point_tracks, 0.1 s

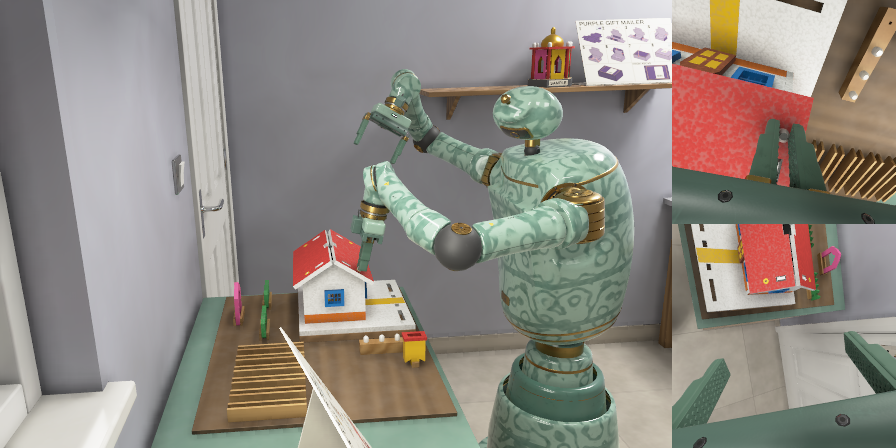R 113 -210 1726, -42 91 -8, -87 -42 -27, 110. L 64 97 1454, -19 95 26, 8 28 -96, 11. Base. Camera 1479, -3 -96 -28
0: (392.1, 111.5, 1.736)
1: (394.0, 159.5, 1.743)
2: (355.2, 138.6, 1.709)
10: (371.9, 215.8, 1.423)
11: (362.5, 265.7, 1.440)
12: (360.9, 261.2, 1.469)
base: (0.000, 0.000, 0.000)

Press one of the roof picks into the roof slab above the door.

0: (392.0, 111.5, 1.736)
1: (394.0, 159.4, 1.743)
2: (355.1, 138.6, 1.709)
10: (372.4, 215.3, 1.422)
11: (362.9, 264.9, 1.441)
12: (361.5, 261.0, 1.467)
